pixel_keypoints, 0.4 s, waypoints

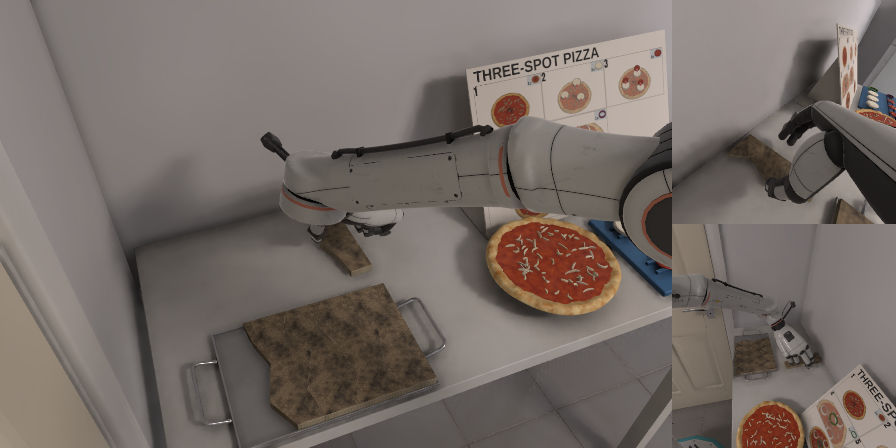R 9 -5 1002, -22 46 86, 78 -45 44, 77, tips 21 18 177, 33 116 178, 9 116 178, -14 57 94, -30 56 84. Base. Camera 726, -1 -74 -68

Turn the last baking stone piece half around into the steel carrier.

R515444499475517498520478500t500500500i500501499m500500500r500500500l501500500 B500500500
